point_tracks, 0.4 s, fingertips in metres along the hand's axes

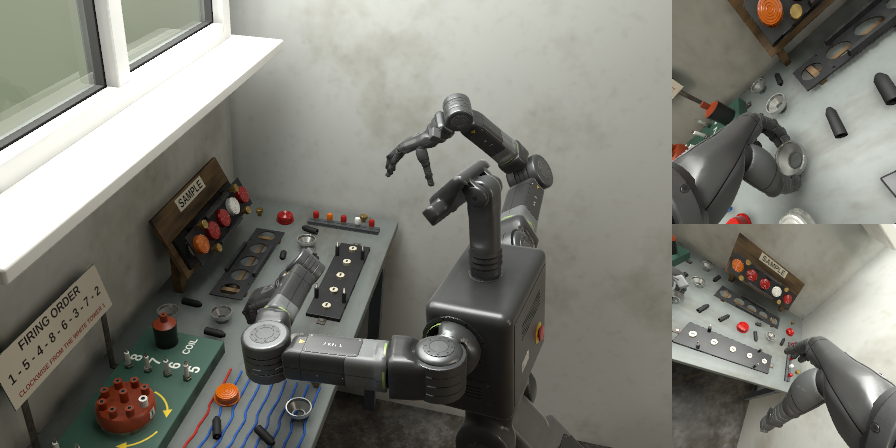R 193 -123 1827, -2 86 50, -88 -25 40, 96, tips 15 -12 123, 21 106 124, 4 106 125, -13 107 122, -28 104 102. L -171 246 1743, -2 86 51, 97 15 -22, 51, tips 15 -10 124, 24 -76 125, 6 -75 126, -10 -40 65, -21 -39 59. Base. Camera 1132, 2 -86 -51
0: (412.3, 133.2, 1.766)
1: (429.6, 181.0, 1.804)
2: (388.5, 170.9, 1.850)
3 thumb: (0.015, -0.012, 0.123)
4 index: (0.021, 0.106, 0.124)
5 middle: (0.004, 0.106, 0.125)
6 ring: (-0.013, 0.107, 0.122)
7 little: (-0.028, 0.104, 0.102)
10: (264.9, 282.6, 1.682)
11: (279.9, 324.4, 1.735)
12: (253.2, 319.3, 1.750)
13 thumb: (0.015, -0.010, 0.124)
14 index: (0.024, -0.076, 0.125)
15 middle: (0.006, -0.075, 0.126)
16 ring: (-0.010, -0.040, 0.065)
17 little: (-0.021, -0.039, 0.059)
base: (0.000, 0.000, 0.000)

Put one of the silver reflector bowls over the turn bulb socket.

0: (412.4, 133.2, 1.766)
1: (429.6, 181.0, 1.804)
2: (388.6, 170.9, 1.850)
10: (264.9, 281.0, 1.679)
11: (276.8, 322.4, 1.734)
12: (256.3, 318.5, 1.746)
13 thumb: (0.016, -0.030, 0.122)
14 index: (0.023, -0.066, 0.124)
15 middle: (0.006, -0.064, 0.122)
16 ring: (-0.010, -0.040, 0.061)
17 little: (-0.020, -0.039, 0.056)
